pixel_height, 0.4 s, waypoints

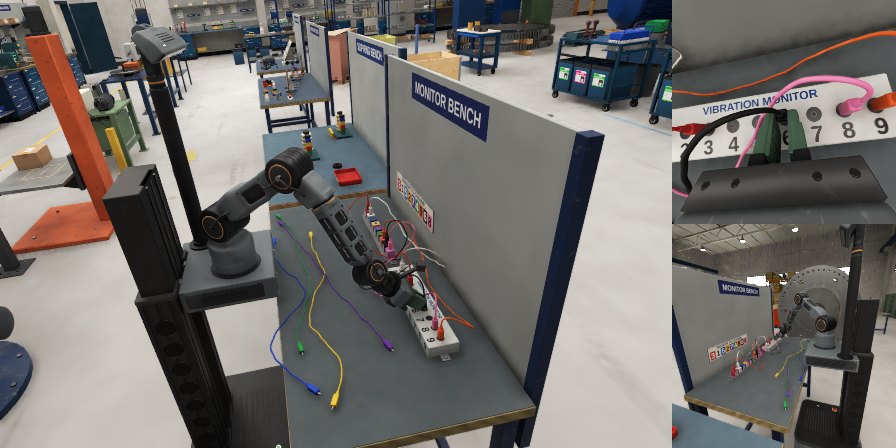R 170 782 912, 72 68 13, 18 0 -98, 13. Base. Camera 853, -4 49 87, 100 8 0

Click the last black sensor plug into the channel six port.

R417306048500500502487 B500500500
